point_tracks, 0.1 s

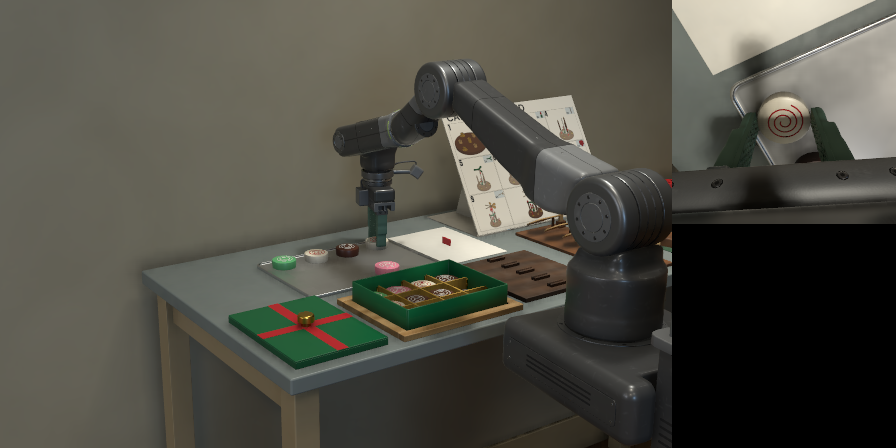R 90 29 2184, 1 96 29, 25 28 -93, 50. Base. Camera 685, -1 -96 -29
0: (376.3, 183.0, 2.149)
1: (371.6, 231.6, 2.216)
2: (380.7, 240.9, 2.151)
base: (0.000, 0.000, 0.000)

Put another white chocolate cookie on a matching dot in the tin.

0: (376.0, 176.0, 2.144)
1: (371.4, 224.9, 2.210)
2: (380.2, 233.8, 2.148)
